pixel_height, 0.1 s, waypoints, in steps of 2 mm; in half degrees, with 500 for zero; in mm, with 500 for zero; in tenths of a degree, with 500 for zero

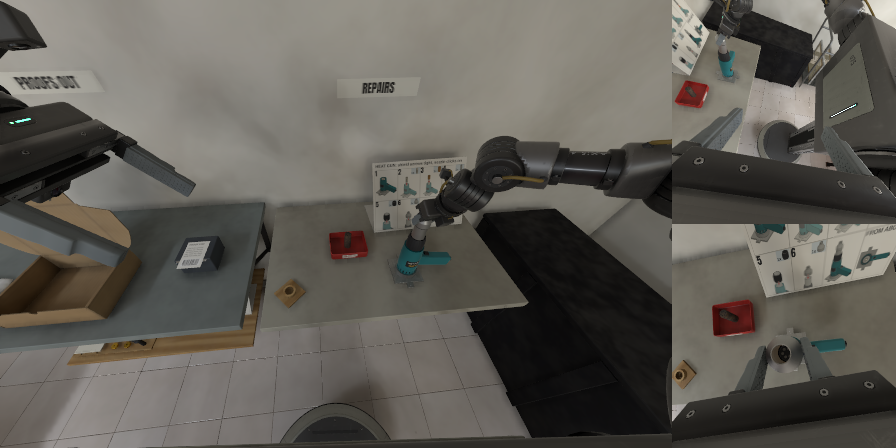R 267 473 493, -9 88 47, 98 0 19, 45. L -195 158 177, 74 67 -8, 1 -13 -99, 110. Base. Camera 1502, 0 71 71, 100 0 0

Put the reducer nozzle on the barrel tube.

R422219513493500499490 L152211671 B500500500
